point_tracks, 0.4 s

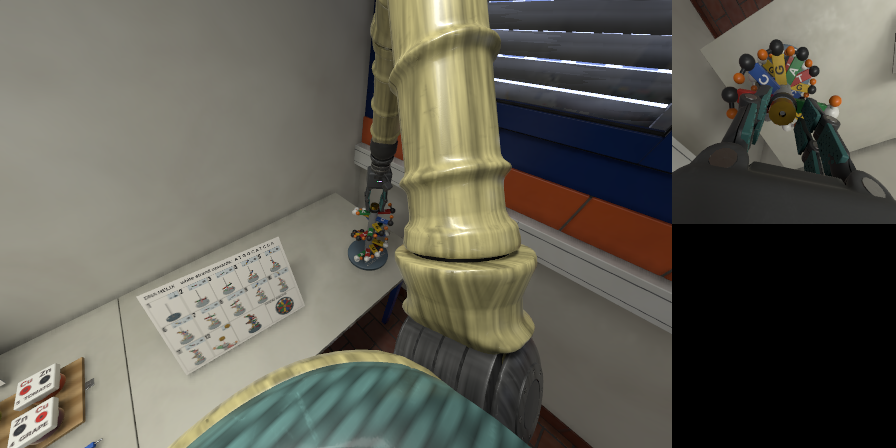R 149 -78 860, 0 73 69, -100 -3 3, 42. Base. Head -42 43. Camera 836, 0 -73 -68
0: (378.0, 175.4, 0.778)
1: (381.8, 202.9, 0.859)
2: (365.7, 202.4, 0.861)
base: (0.000, 0.000, 0.000)
head: (-0.732, 0.750)

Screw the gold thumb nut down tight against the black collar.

0: (378.3, 175.3, 0.778)
1: (378.8, 199.1, 0.877)
2: (369.0, 206.2, 0.844)
